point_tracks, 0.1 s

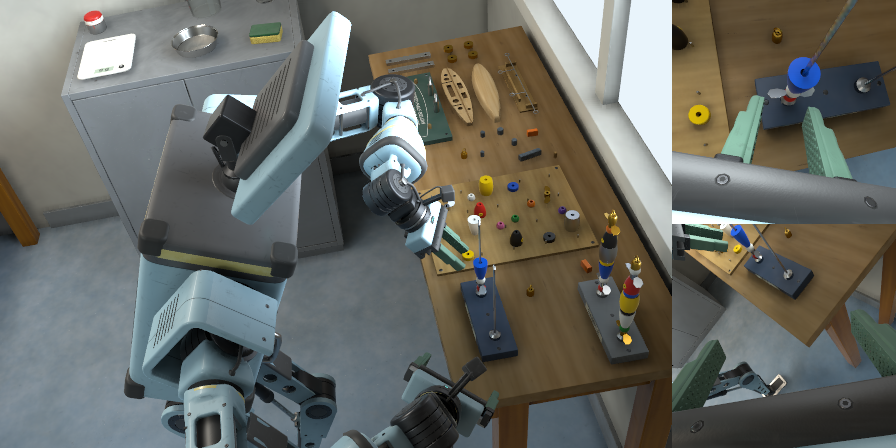R 195 247 1224, 37 -13 92, 85 45 -27, 110. L 246 64 1528, 72 59 37, -26 72 -65, 35. Base. Camera 2126, -15 -70 -70
0: (439.2, 405.0, 1.113)
1: (421.5, 358.0, 1.241)
2: (494.3, 399.5, 1.206)
10: (417.7, 219.3, 1.484)
11: (456.3, 265.6, 1.511)
12: (460.7, 244.9, 1.546)
base: (0.000, 0.000, 0.000)

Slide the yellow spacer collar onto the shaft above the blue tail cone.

0: (439.1, 404.4, 1.113)
1: (421.4, 357.5, 1.242)
2: (494.2, 399.0, 1.206)
10: (414.1, 210.1, 1.525)
11: (451.7, 255.4, 1.551)
12: (456.1, 235.5, 1.587)
